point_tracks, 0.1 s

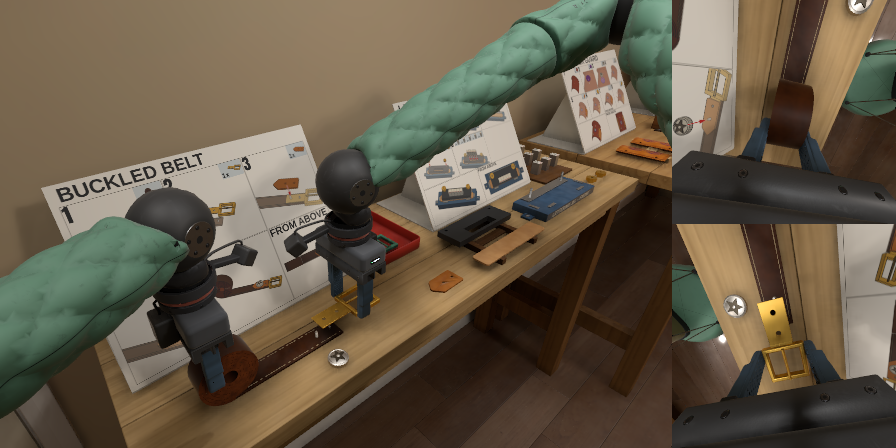R 23 122 642, 3 86 50, -64 -37 68, 56. L -166 187 509, 2 87 49, 62 38 -69, 38. Camera 470, -2 -87 -50
0: (347.8, 235.6, 0.582)
1: (364.9, 310.0, 0.616)
2: (334.2, 286.9, 0.667)
10: (187.6, 295.6, 0.450)
11: (215.9, 382.5, 0.489)
12: (198.4, 354.4, 0.529)

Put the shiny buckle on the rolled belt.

0: (341.9, 243.1, 0.581)
1: (356.3, 316.1, 0.618)
2: (330.9, 295.1, 0.663)
10: (188.8, 294.9, 0.450)
11: (210.9, 372.2, 0.502)
12: (204.8, 362.5, 0.516)
